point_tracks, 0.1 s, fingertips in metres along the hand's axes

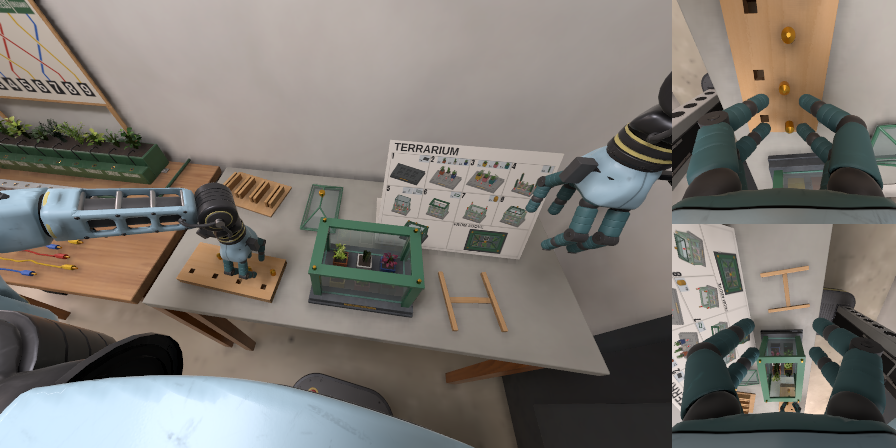R 351 1 392, 0 60 80, -15 79 -60, 60, tips 19 -38 131, 19 38 131, -19 38 131, -19 -38 131. L -219 101 621, 0 60 80, 25 -78 58, 30, tips 19 23 131, 19 -23 131, -19 -24 131, -19 23 131. Base. Head 15 53. Camera 636, 0 -60 -80
0: (622.8, 164.7, 0.296)
1: (543.6, 205.4, 0.416)
2: (562.6, 244.6, 0.368)
3 thumb: (0.019, -0.038, 0.131)
4 index: (0.019, 0.038, 0.131)
5 middle: (-0.019, 0.038, 0.131)
6 ring: (-0.019, -0.038, 0.131)
10: (233.7, 236.6, 0.525)
11: (253.8, 254.3, 0.635)
12: (245.0, 271.4, 0.606)
13 thumb: (0.019, 0.023, 0.131)
14 index: (0.019, -0.023, 0.131)
15 middle: (-0.019, -0.024, 0.131)
16 ring: (-0.019, 0.023, 0.131)
base: (0.000, 0.000, 0.000)
head: (0.259, 0.925)

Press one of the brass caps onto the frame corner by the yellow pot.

0: (622.2, 164.4, 0.297)
1: (543.3, 205.2, 0.416)
2: (562.4, 244.4, 0.369)
10: (237.6, 242.9, 0.545)
11: (256.3, 259.0, 0.656)
12: (248.0, 275.8, 0.627)
13 thumb: (0.019, 0.024, 0.131)
15 middle: (-0.019, -0.023, 0.131)
16 ring: (-0.019, 0.023, 0.132)
